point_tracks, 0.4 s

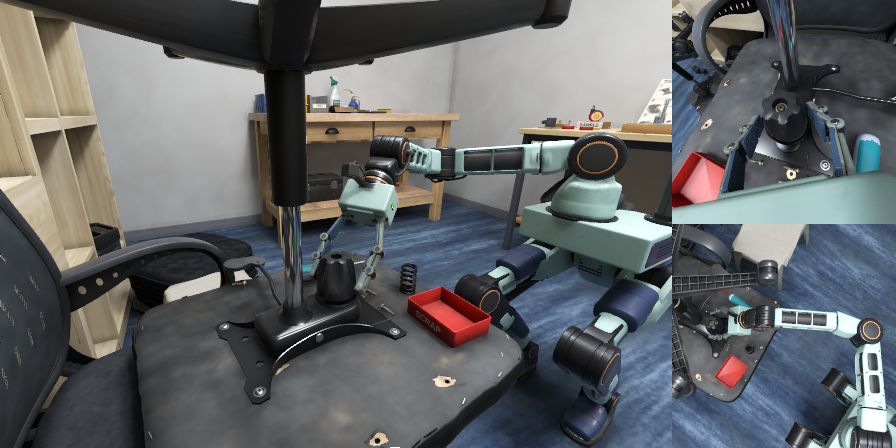R 5 89 553, -38 85 -37, -87 -19 46, 77. Base. Camera 886, 0 -94 -33
0: (362.0, 216.0, 0.598)
1: (363.5, 281.7, 0.531)
2: (314.6, 267.2, 0.575)
base: (0.000, 0.000, 0.000)

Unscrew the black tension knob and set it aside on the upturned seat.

0: (385.3, 223.3, 0.561)
1: (354.8, 288.5, 0.510)
2: (327.6, 263.3, 0.590)
